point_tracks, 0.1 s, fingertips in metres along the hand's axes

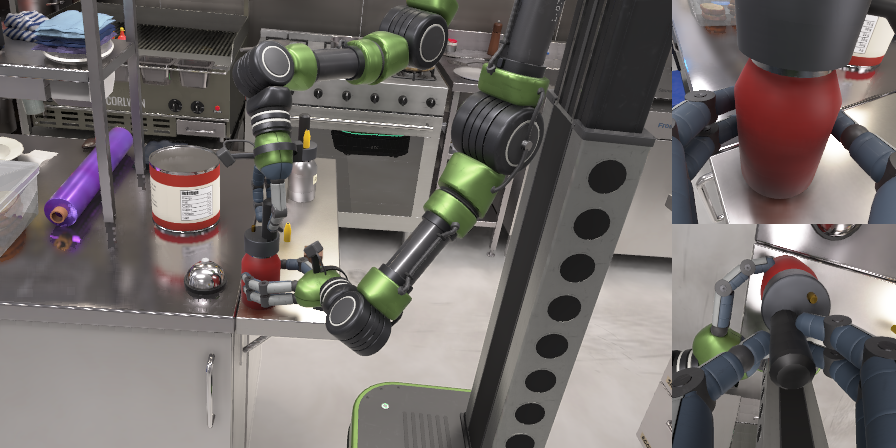R -107 -9 1009, -9 85 52, -35 -51 79, 16, tips 0 -16 144, 12 17 146, -12 17 146. L -126 87 1066, -87 -15 47, 49 -38 78, 57, tips 0 38 145, 12 -36 146, -12 -36 146. Base. Camera 652, 9 -87 -48
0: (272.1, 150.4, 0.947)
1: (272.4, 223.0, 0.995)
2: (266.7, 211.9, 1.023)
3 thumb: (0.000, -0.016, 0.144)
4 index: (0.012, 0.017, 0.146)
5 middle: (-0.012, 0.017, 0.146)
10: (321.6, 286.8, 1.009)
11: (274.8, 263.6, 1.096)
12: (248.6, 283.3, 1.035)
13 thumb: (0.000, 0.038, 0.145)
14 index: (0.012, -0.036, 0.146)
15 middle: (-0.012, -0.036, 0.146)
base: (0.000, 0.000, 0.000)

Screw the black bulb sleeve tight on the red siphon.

0: (270.7, 149.9, 0.947)
1: (266.6, 220.4, 0.999)
2: (270.9, 214.4, 1.017)
3 thumb: (0.000, -0.003, 0.139)
4 index: (0.012, 0.006, 0.142)
5 middle: (-0.012, 0.007, 0.142)
10: (321.4, 287.0, 1.009)
11: (272.2, 265.4, 1.090)
12: (251.1, 281.4, 1.041)
13 thumb: (0.000, 0.012, 0.139)
14 index: (0.012, -0.015, 0.142)
15 middle: (-0.012, -0.015, 0.142)
